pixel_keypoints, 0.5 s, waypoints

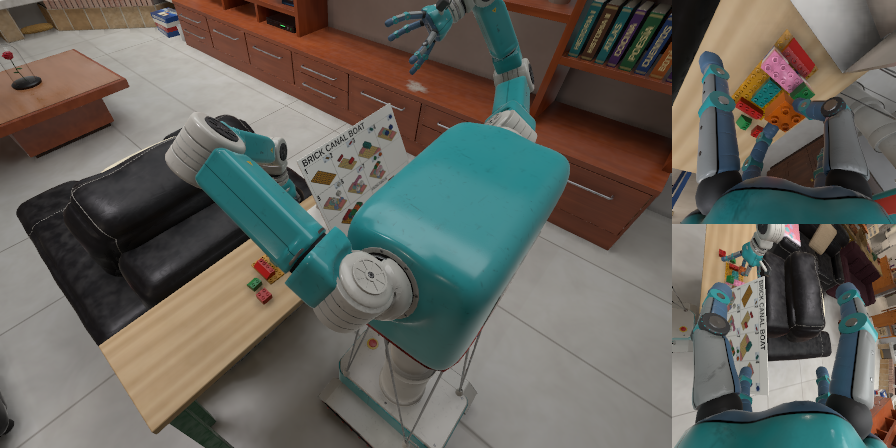R 165 -440 873, -80 53 27, -24 -71 66, 126, tips 0 -73 123, 72 0 123, 0 72 123, -72 0 123. L -138 -20 978, 9 71 69, 70 -54 46, 25, tips 0 22 122, 81 0 120, 0 -17 122, -81 0 120. Base. Camera 858, -2 -67 -74

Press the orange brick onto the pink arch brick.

R607187500r500500500 L450448534461491528454500535t500475486i504500497m500532476r496500497 B500500500
